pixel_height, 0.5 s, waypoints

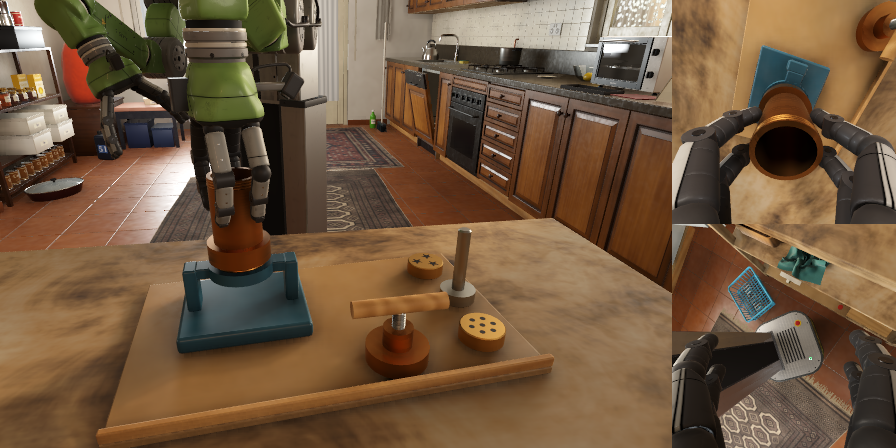R -363 172 858, 46 88 -5, -69 33 -64, 126, tips 18 -74 147, 18 74 147, -18 74 147, -18 -74 147. L -117 171 461, 0 100 0, 48 0 -88, 47, tips 19 33 146, 18 -30 147, -18 -26 146, -18 28 147. Base. Camera 328, 0 39 92, 100 0 0

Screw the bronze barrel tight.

R149131156 L230202157501530500479t499465486i500547475m500544476r500454476 B500500500
